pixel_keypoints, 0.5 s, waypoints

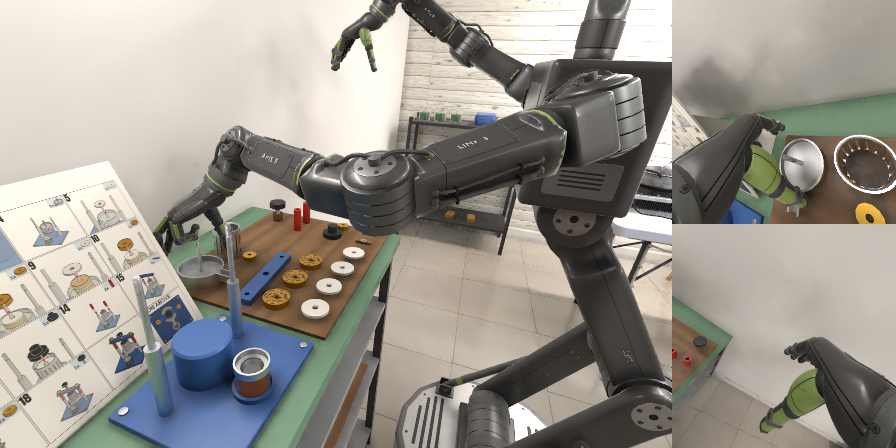R 51 -444 1001, -4 91 41, -93 -18 32, 96, tips 15 -12 123, 21 106 124, 4 106 125, -13 107 122, -28 104 102. L -275 45 699, -3 91 41, 97 -7 23, 96, tips 15 12 123, 23 -104 125, 6 -106 125, -10 -40 66, -21 -39 60. Base. Camera 416, 4 -91 -41

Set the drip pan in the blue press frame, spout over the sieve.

R519192500 L355480525393557523332565524t500500501i500499500m500500501r500500499l501500499 B500499500
